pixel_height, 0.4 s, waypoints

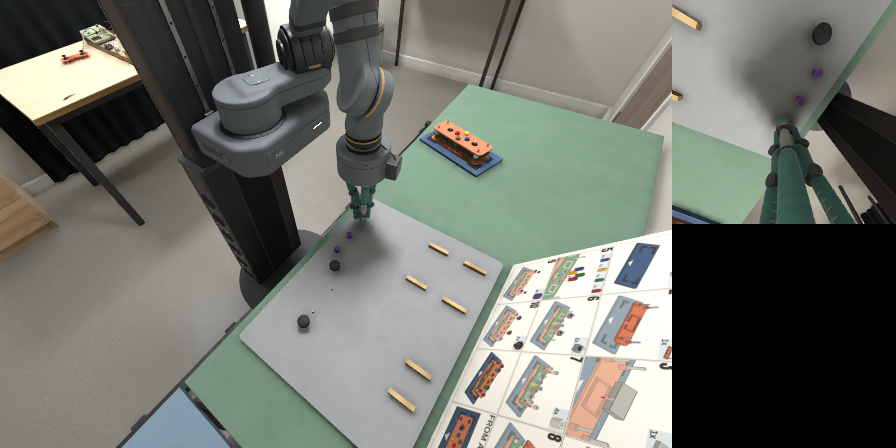R 32 536 450, 0 100 -1, -82 0 -57, 12. Base. Camera 572, -4 78 62, 100 5 0

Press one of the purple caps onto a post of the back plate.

R412177074500499500495 B500500500
